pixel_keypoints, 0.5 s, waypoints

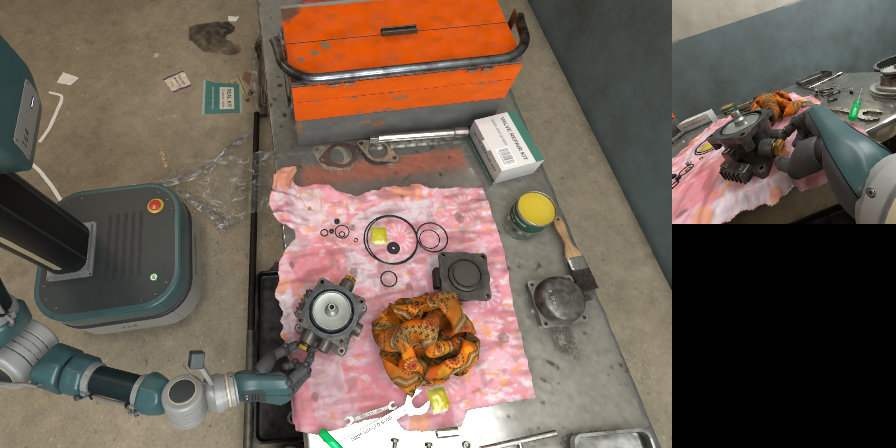R -67 244 799, 55 -45 71, 84 34 -43, 11, tips 10 29 124, 19 66 126, 7 44 76, -10 41 67, -21 40 60. Camera 862, 2 -41 -91

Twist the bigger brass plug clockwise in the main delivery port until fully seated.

R423754500457679502473693497t504494500i496504499m500500500r500500499l500500500
